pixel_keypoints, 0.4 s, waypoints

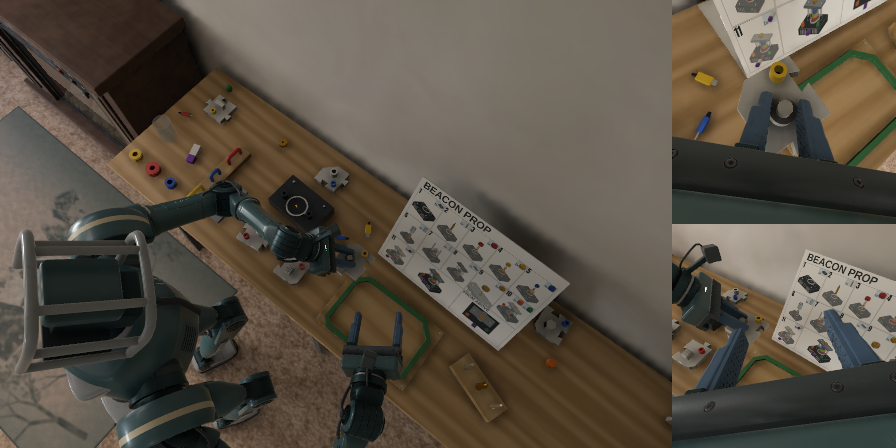R 87 197 989, 18 -74 65, 94 -5 -33, 76. L 34 88 1221, 71 22 67, 7 92 -38, 25. Base. Camera 1324, -1 -39 -92

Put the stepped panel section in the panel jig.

R533721500 L493583516526596519525585511 B500500500
